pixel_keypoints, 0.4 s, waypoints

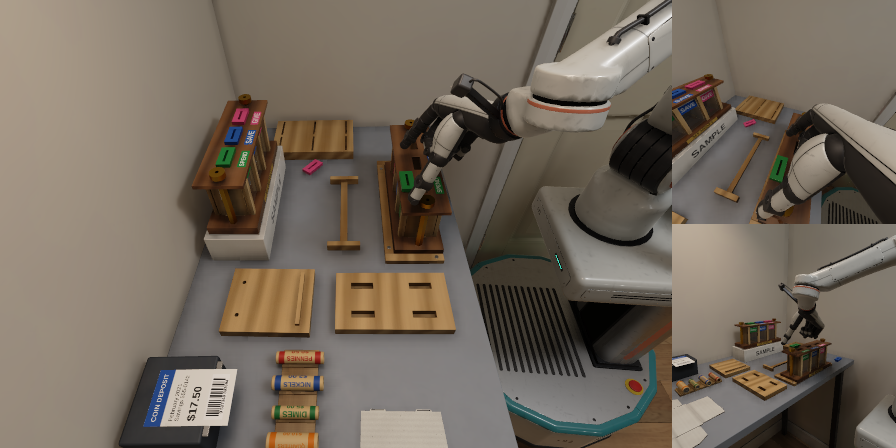R 142 -109 694, -46 58 67, 2 -75 67, 91, tips 21 -10 177, 21 144 177, 9 62 105, -14 57 94, -30 55 84. Base. Camera 620, -3 -68 -73

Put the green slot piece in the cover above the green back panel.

R617338500578445496571383503t500495498i500504499m500500500r500500500l500500500 B499500500
